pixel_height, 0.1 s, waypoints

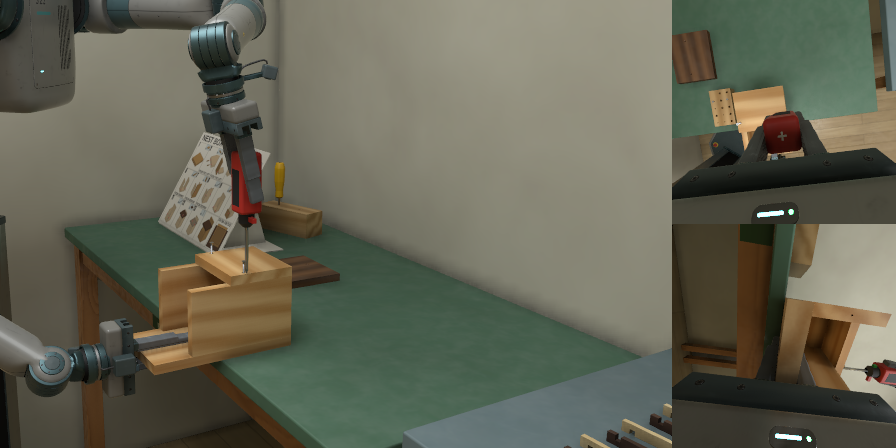R -249 590 1394, 85 0 53, 0 -100 0, 18. L -144 296 1376, 21 97 13, 55 -1 -84, 42. Base. Camera 599, 1 25 97, 100 -3 0

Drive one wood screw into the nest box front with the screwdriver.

R193341012500500499482 L248200289501500501489 B500500500
